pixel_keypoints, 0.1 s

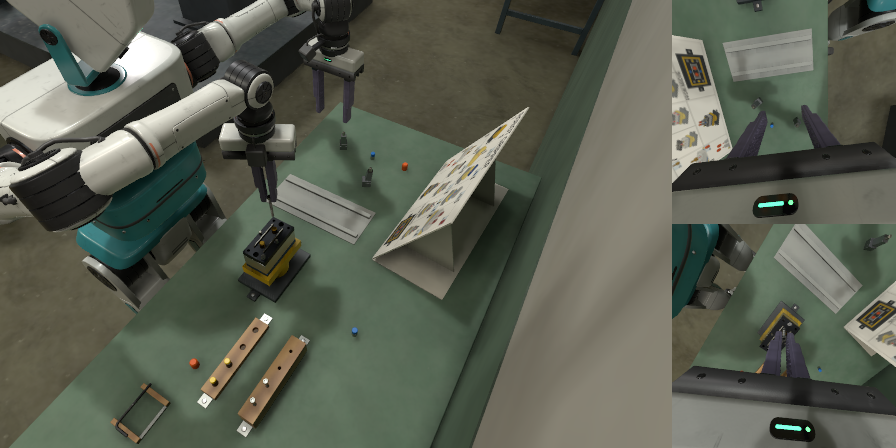R -138 -61 862, -1 61 79, 100 2 -1, 9. L -6 -277 1031, -1 60 80, -86 -41 30, 65. Base. Camera 882, 1 -60 -80

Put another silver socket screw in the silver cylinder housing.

R425394528428457526437456526 L497266500 B500500500
